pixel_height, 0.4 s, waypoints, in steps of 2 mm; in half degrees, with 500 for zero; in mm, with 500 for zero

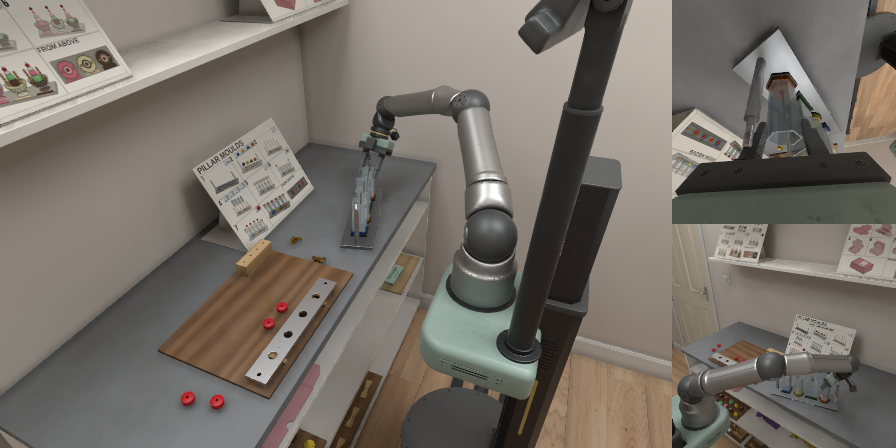R 74 734 1370, -33 87 -38, 76 0 -65, 48. Camera 1671, -3 57 82, 100 5 0

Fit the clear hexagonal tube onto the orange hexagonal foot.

R367172467501501500511
